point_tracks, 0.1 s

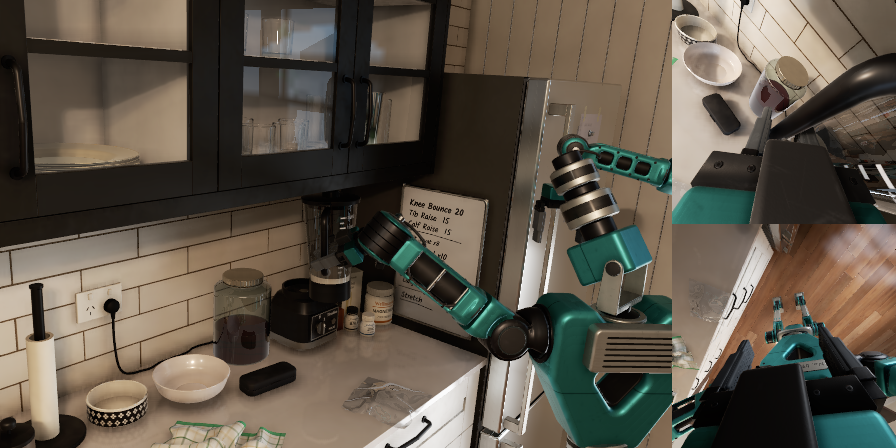R 521 31 1394, -6 97 25, 99 4 10, 94. L -44 92 1523, -85 36 38, 13 -57 81, 35. Camera 781, 6 -97 -25
0: (565.7, 185.9, 1.365)
1: (534.4, 235.5, 1.388)
2: (580.9, 237.1, 1.400)
10: (358.4, 242.8, 1.477)
11: (319.3, 252.4, 1.545)
12: (316.0, 265.6, 1.501)

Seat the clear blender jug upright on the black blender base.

0: (566.4, 185.9, 1.364)
1: (535.0, 235.5, 1.387)
2: (581.6, 237.2, 1.399)
10: (350.3, 239.9, 1.496)
11: (311.9, 252.3, 1.556)
12: (310.3, 257.2, 1.540)
